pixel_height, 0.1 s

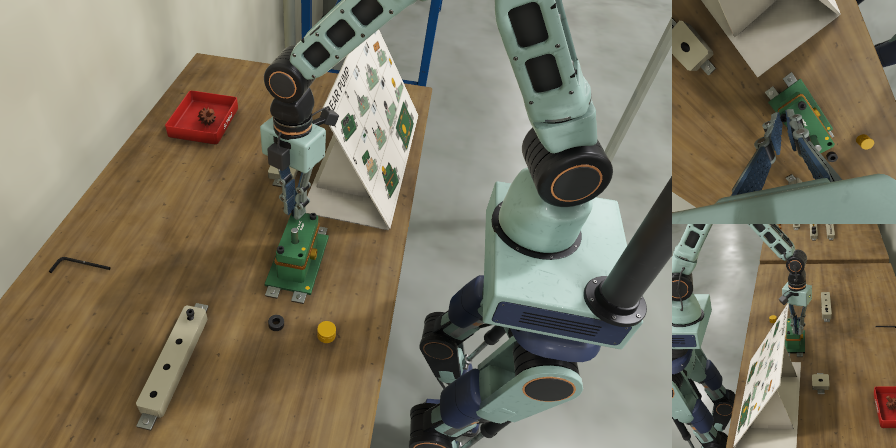R -53 720 734, 0 100 0, 84 1 -55, 10. Base. Camera 822, 3 72 69, 100 -3 0

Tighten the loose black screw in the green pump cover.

R294205101499552501490 B500500500
